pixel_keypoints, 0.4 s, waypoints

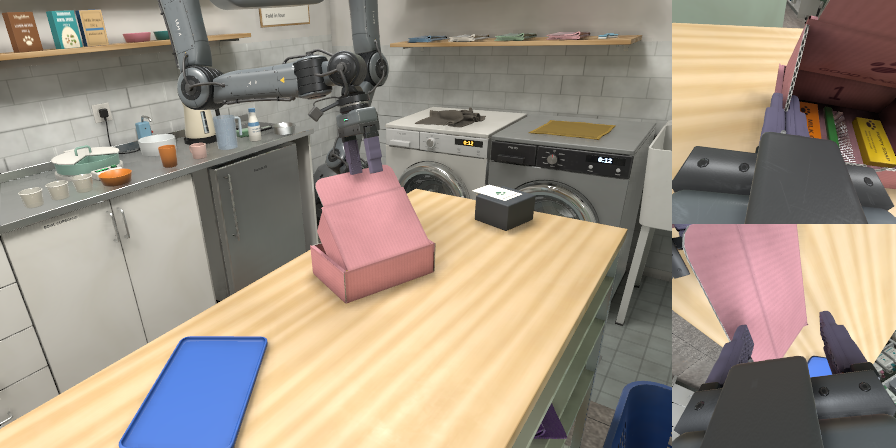R 63 -122 1029, 19 97 17, 45 7 -89, 75. L 157 -15 1157, 48 56 -67, -87 24 -43, 5. Base. Camera 559, -6 -91 -40

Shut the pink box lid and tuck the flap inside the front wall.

R514351524512431527533433530 L537451500560491501566489499
